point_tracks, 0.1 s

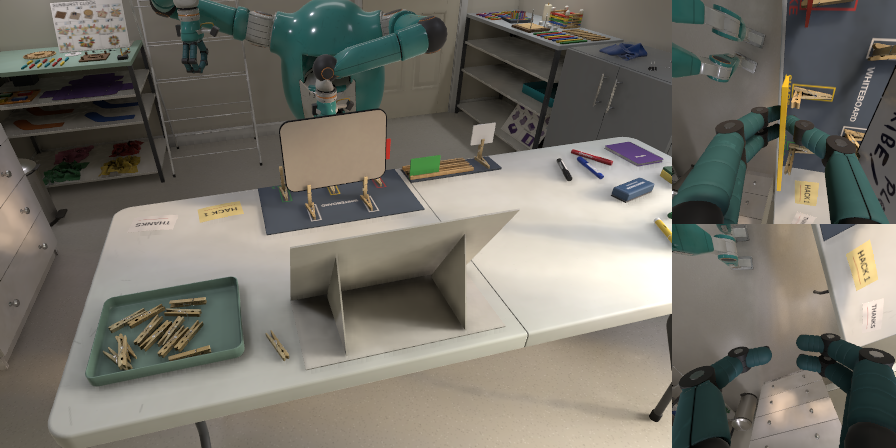R -417 -468 1370, 3 82 56, -14 56 -82, 24, tips 0 -21 129, 12 20 131, -12 20 131. L -29 -248 1368, -1 74 67, 24 65 -72, 0, tips 0 8 145, 12 -7 147, -12 -7 146. Base. Camera 1451, -3 -82 -57
0: (190.8, 28.5, 1.302)
1: (201.7, 68.4, 1.388)
2: (196.2, 72.4, 1.352)
3: (0.000, -0.021, 0.129)
4: (0.012, 0.020, 0.131)
5: (-0.012, 0.020, 0.131)
10: (325.3, 106.1, 1.288)
11: (326.2, 143.7, 1.361)
12: (324.7, 140.3, 1.376)
13: (0.000, 0.008, 0.145)
14: (0.012, -0.007, 0.147)
15: (-0.012, -0.007, 0.146)
base: (0.000, 0.000, 0.000)

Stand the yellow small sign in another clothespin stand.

4: (0.012, 0.021, 0.131)
5: (-0.012, 0.021, 0.131)
10: (325.7, 107.1, 1.289)
11: (326.9, 144.8, 1.361)
12: (325.4, 141.5, 1.376)
13: (0.000, -0.022, 0.126)
14: (0.012, 0.018, 0.133)
15: (-0.012, 0.015, 0.134)
